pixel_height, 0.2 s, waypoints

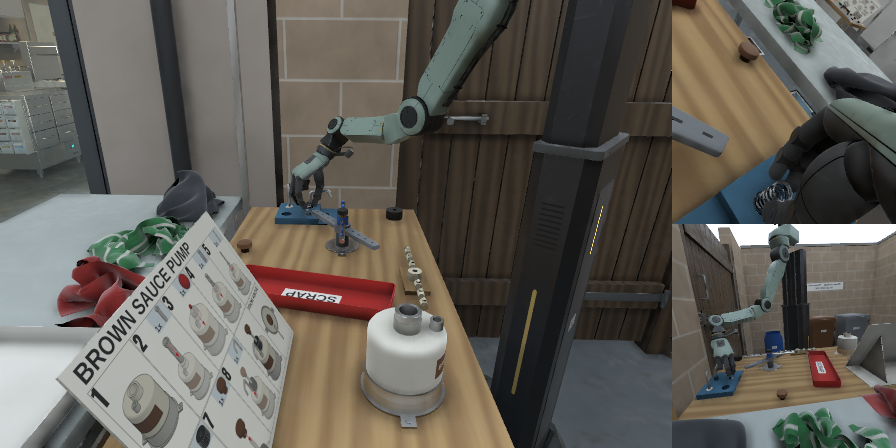R -89 465 1334, 0 100 0, -92 0 -40, 20, tips 20 37 149, 31 76 150, 8 75 150, -14 48 79. Base. Camera 531, 0 38 93, 100 -1 0

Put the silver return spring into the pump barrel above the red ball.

R308201066500501500483t500500500i500491500m500499499r500500500 B501500500
